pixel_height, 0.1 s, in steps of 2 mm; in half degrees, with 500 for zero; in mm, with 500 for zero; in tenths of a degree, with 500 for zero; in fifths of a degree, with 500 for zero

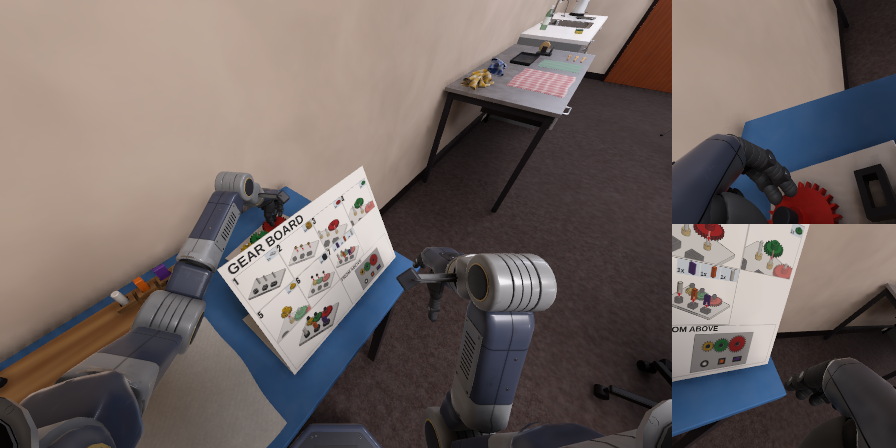R 183 467 272, 0 100 0, 0 0 100, 96, tips 15 -12 123, 21 106 124, 4 106 125, -13 107 122, -28 104 102. L -193 572 581, 0 100 0, -21 0 -98, 32, tips 15 -23 124, 23 -69 126, 6 -71 125, -10 -41 60, -22 -40 54. Base. Head 0 46. Camera 1477, 0 72 70, 100 0 0

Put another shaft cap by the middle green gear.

R425286505 L274216453500500500502t500500500i500498500m500500500r500501505l500501504 B500500500
